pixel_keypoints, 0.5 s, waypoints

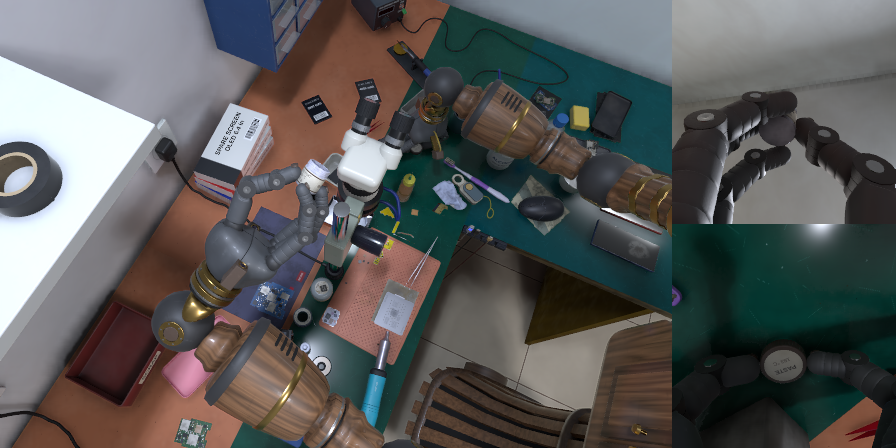R 194 -182 1103, -8 37 93, -96 22 -17, 31, tips 0 -26 128, 23 102 129, 0 23 130, -23 100 131. L -41 -43 516, 65 -71 -25, -75 -58 -31, 21, tips 0 16 145, 23 -1 142, 0 -23 148, -23 0 142. Camera 954, 4 -36 -93

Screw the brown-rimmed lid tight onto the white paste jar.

R591346503584387501571391504t500504500i500488510m500496499r500491507 L401551499455432504472453495t500482493i500499500m500531487r500500500
